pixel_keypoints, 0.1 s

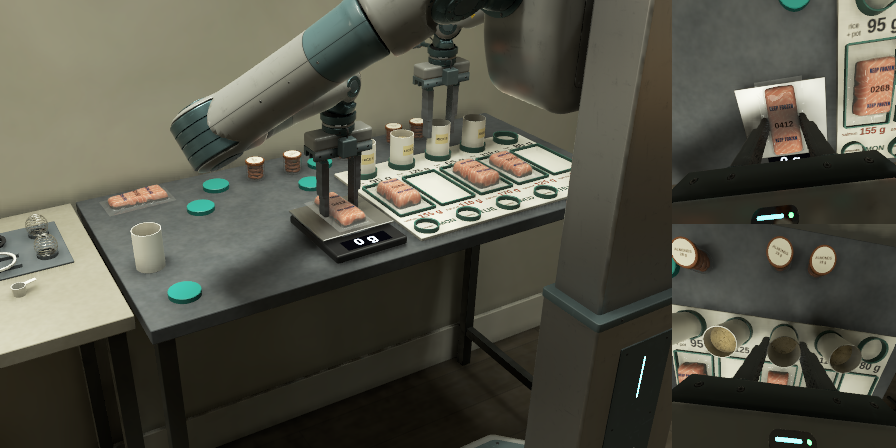R 246 -226 1878, 1 88 47, 88 -23 42, 54. L 6 -36 1587, 1 88 47, 87 -24 44, 55. Base. Camera 761, -1 -88 -47

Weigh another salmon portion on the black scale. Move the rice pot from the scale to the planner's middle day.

R603291502589368503612360502 L501392501522466504481482498 B500500500
